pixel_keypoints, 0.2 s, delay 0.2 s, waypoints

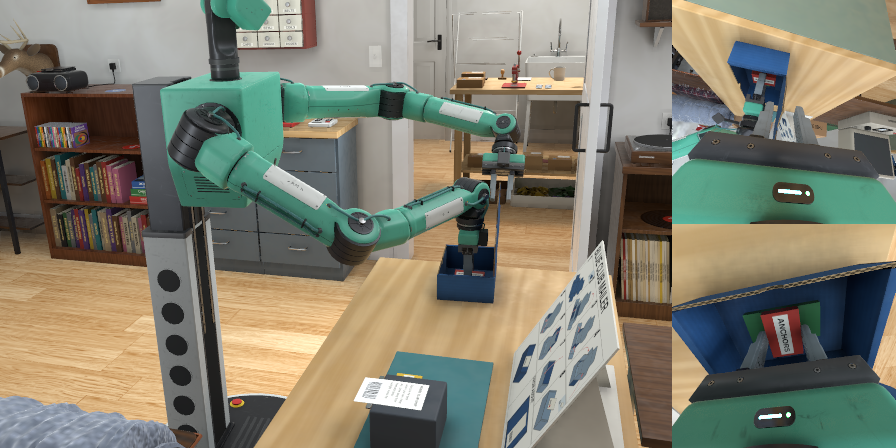R 338 121 1756, 4 94 33, 25 -33 91, 49. L 444 -74 1856, -16 92 -36, 97 8 -24, 30. Base. Camera 1563, -4 -95 -32

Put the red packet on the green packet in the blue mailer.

R632509501630584498632567503 L666399500672459500653457500 B500500500
